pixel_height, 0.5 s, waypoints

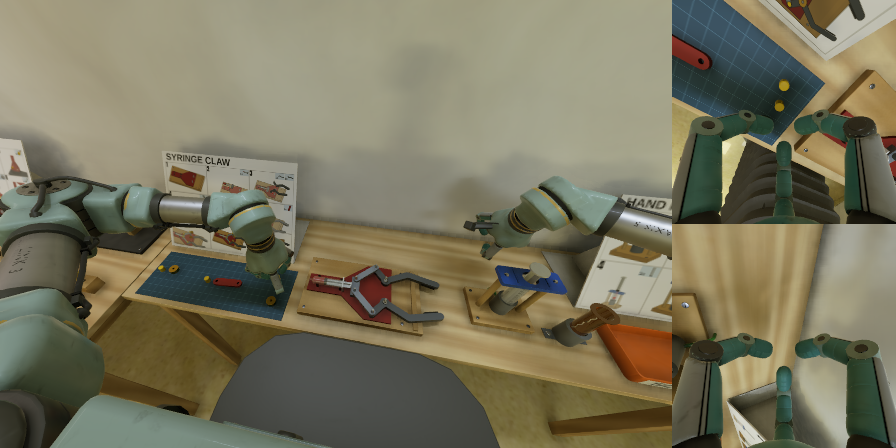R 413 462 401, 16 89 42, 55 -43 71, 29, tips 0 -22 133, 19 11 132, -19 11 133. L -156 518 318, 2 100 4, 57 -4 82, 26, tips 0 21 133, 19 -11 133, -18 -11 133. Base. Camera 582, 0 71 71, 100 0 0

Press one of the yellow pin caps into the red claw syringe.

R488239120500500500501t500499499i500500500m501500500 L274280042496498502499t500500500i500500500m500500500 B500500500
